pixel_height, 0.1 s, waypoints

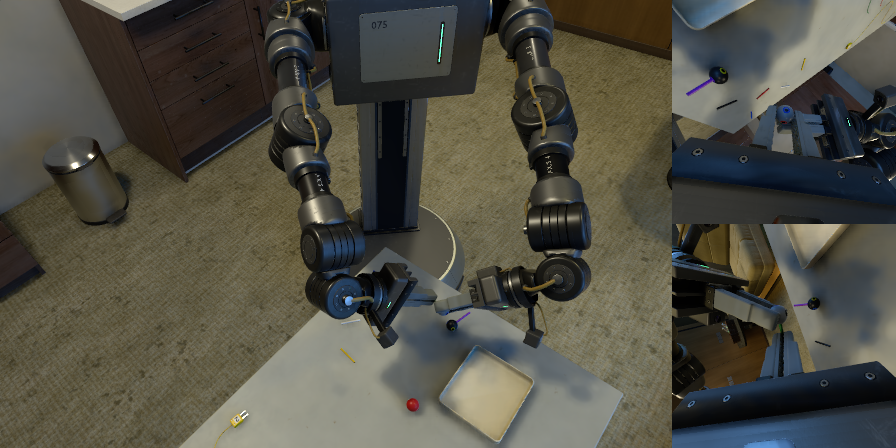R 118 758 492, 80 53 27, -46 84 -29, 3. L 148 758 470, -81 57 13, -57 -73 -37, 22. Camera 868, -5 74 67, 100 7 0

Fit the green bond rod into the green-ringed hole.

R428297110499501500497 L443304111501501501478
